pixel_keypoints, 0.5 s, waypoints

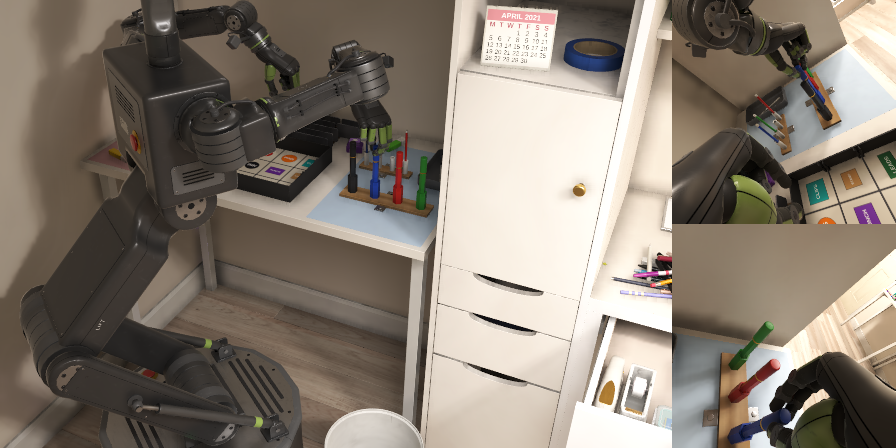R 95 -178 1852, 0 84 54, 52 46 -71, 7, tips 16 36 123, 24 58 124, 6 57 124, -10 40 58, -21 40 52. L -131 -312 1961, 1 84 54, -97 -14 22, 7, tips 15 -31 125, 15 -63 125, 6 -43 75, -10 -40 66, -22 -39 60. Base. Camera 1006, 0 -84 -55

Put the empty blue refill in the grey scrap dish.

R541316499536386494543385506t501514495i499494498m500494497r499501499l500501499 L445244500441312500453313500t499500500i500500500m500500500r500500500l501500500 B500500500
